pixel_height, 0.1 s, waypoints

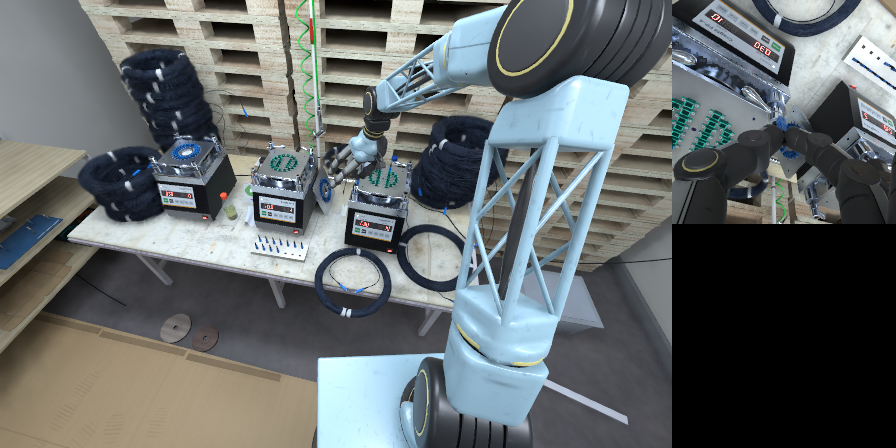R 83 605 743, -14 98 15, -95 -9 -29, 0, tips 0 -12 175, 30 108 170, 0 10 178, -30 95 176. Base. Head -2 50. Camera 989, 0 76 65, 100 0 0

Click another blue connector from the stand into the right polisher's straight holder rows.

R375163384498499498500t500510496i500501500m500483492r500500500 B500500500 E501499
